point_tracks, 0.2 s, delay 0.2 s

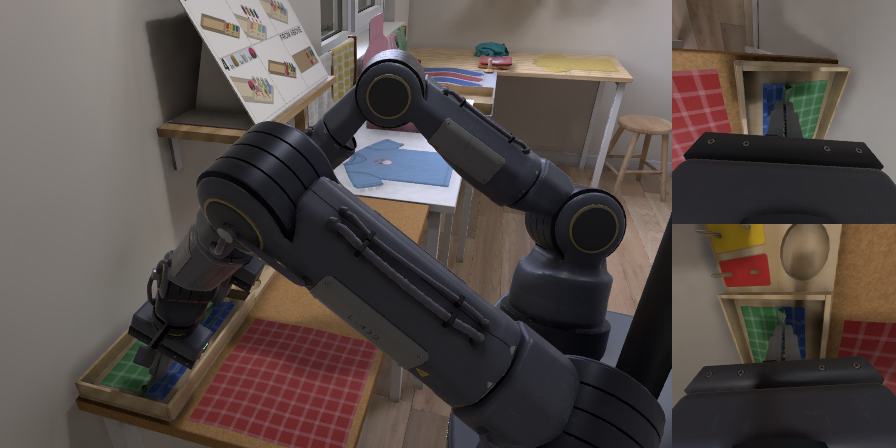R -230 142 964, -39 73 56, 87 49 -3, 2. L -287 234 804, -39 73 57, -87 -49 3, 2. Base. Camera 1405, -1 -87 -50
0: (233.9, 252.9, 0.897)
1: (212.1, 293.1, 0.964)
2: (221.8, 298.6, 0.964)
10: (173.1, 322.1, 0.736)
11: (152.3, 364.2, 0.804)
12: (163.9, 370.8, 0.803)
base: (0.000, 0.000, 0.000)

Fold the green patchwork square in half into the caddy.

0: (241.1, 260.2, 0.900)
1: (219.0, 299.8, 0.968)
2: (228.5, 305.1, 0.967)
10: (182.0, 330.9, 0.740)
11: (161.0, 372.3, 0.808)
12: (171.6, 378.4, 0.807)
